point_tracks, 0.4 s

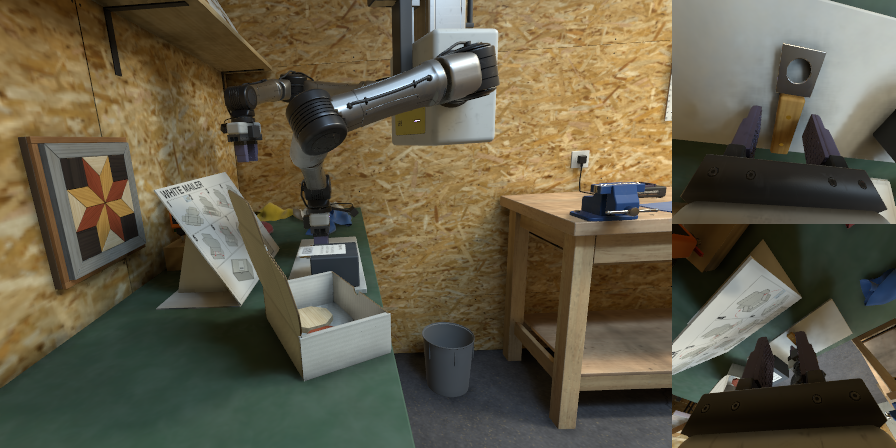R -270 -202 1113, 6 97 22, 50 -22 84, 30. L -42 64 1077, 6 97 22, 0 22 -97, 52. Base. Camera 343, -6 -97 -22
0: (242.0, 116.1, 1.087)
1: (240.7, 157.5, 1.093)
2: (252.1, 156.3, 1.134)
10: (318.1, 204.8, 1.050)
11: (320.4, 248.3, 1.042)
12: (321.4, 241.4, 1.112)
base: (0.000, 0.000, 0.000)

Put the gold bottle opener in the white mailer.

0: (241.9, 116.1, 1.087)
1: (240.6, 157.5, 1.093)
2: (252.1, 156.4, 1.135)
10: (318.4, 210.0, 1.055)
11: (320.6, 253.4, 1.046)
12: (321.6, 246.2, 1.117)
